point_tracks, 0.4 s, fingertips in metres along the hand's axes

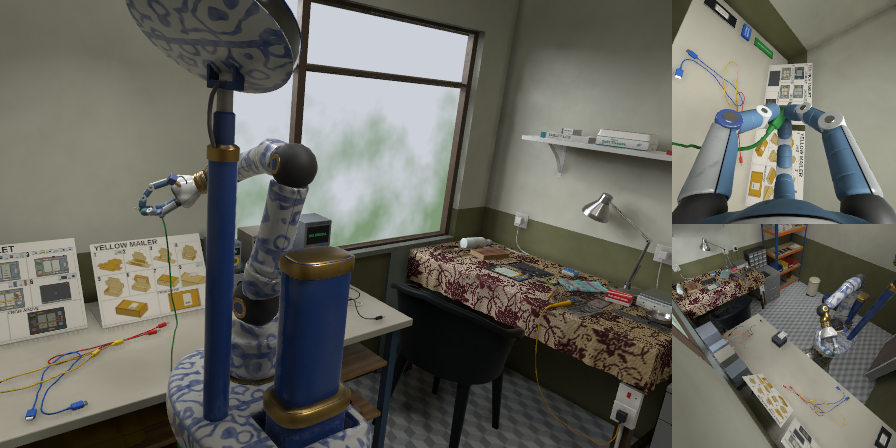R -496 -43 1306, -92 40 0, -29 -66 69, 7, tips 0 -14 146, 8 4 145, -9 6 145. Base. Camera 818, 9 -96 -26
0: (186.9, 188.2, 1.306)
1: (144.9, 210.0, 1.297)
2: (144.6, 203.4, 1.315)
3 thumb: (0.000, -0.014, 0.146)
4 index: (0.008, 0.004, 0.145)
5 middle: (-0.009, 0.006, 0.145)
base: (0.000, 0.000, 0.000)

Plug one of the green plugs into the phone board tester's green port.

0: (192.0, 171.4, 1.298)
1: (152.2, 188.0, 1.319)
2: (154.1, 183.4, 1.334)
3 thumb: (-0.001, 0.000, 0.138)
4 index: (0.002, 0.001, 0.142)
5 middle: (0.004, -0.009, 0.134)
